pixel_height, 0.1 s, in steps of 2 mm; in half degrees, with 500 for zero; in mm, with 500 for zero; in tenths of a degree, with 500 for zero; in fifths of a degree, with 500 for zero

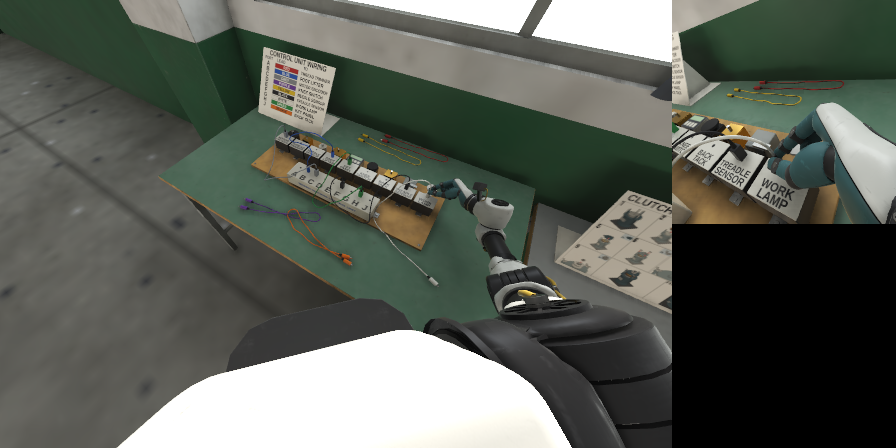R 357 639 544, -74 58 33, 37 -5 93, 0, tips 20 39 125, 18 55 127, 7 45 63, -10 42 57, -22 41 51. Base. Head -12 57. Camera 736, 0 85 53, 100 0 0

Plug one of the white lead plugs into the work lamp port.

R430194042498500499500t498523491i503475489m500500500r500502499l500500500 B500500500
